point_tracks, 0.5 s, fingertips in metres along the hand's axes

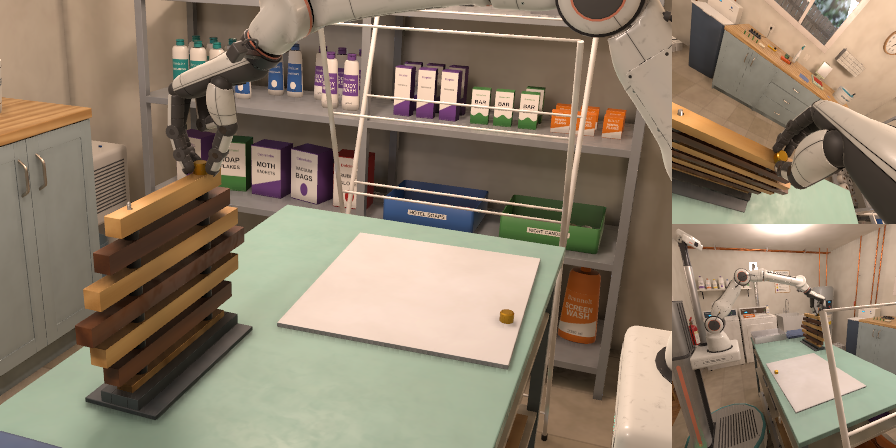R -210 -97 1280, -10 92 38, -87 -27 42, 12, tips 16 49 176, 34 80 178, 9 84 178, -15 61 80, -32 60 72. Base. Camera 664, 2 -94 -34
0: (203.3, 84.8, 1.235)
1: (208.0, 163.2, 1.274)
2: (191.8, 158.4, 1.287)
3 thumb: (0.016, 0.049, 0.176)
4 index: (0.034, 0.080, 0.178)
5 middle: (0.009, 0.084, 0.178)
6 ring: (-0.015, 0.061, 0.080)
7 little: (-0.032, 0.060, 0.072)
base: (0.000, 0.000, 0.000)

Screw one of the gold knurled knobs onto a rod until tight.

0: (203.6, 82.9, 1.234)
1: (204.9, 160.4, 1.275)
2: (195.3, 157.0, 1.285)
3 thumb: (0.030, 0.080, 0.164)
4 index: (0.031, 0.064, 0.171)
5 middle: (0.008, 0.067, 0.170)
7 little: (-0.031, 0.060, 0.072)
